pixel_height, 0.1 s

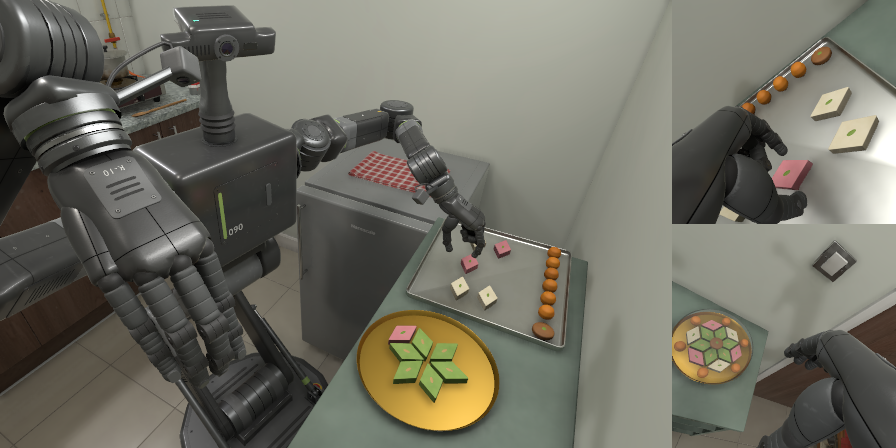R -121 256 237, 0 100 0, 75 0 -66, 96, tips 15 -12 123, 21 106 124, 4 106 125, -13 107 122, -28 104 102. L 313 593 755, 7 100 -5, -88 8 47, 27, tips 15 -17 124, 15 -76 125, 6 -43 74, -10 -40 66, -21 -39 59. Base. Camera 655, 1 57 82, 100 -2 0

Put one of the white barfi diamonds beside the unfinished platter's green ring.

R185311399500500500500 L469240061502480503501t499500500i500501500m500500500r500500499l501500499 B500500500
